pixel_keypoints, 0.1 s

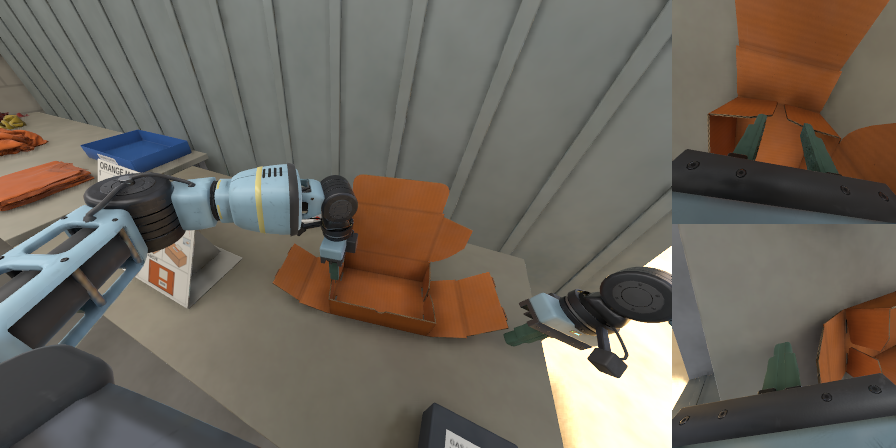R 362 234 458, -36 65 67, -90 -42 -8, 0. L 4 107 568, 1 75 66, 25 -64 72, 46. Base. Camera 535, 0 -77 -64

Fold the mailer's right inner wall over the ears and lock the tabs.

R714597597668639581655629580 L500515519503550518496583509 B500500500
